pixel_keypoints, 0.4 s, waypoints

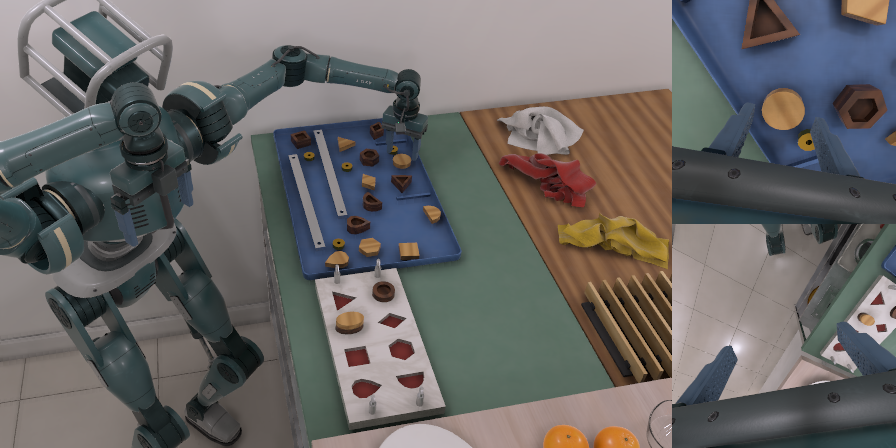R -287 -11 1182, 0 73 68, 61 -54 58, 110. L 179 -196 1961, 0 73 68, -89 -31 33, 63. Base. Camera 1239, 0 -73 -68

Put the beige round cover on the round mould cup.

R311401500 L568347509551395509579408509
